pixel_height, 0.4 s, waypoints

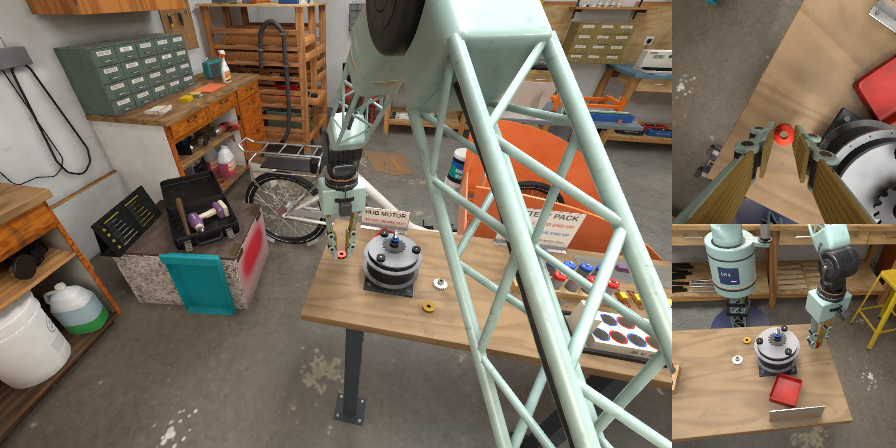R 17 637 706, 1 100 -2, 98 -1 18, 28. Base. Camera 732, 0 60 80, 100 0 0

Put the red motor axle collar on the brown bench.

R341264029502500501472 B500500500
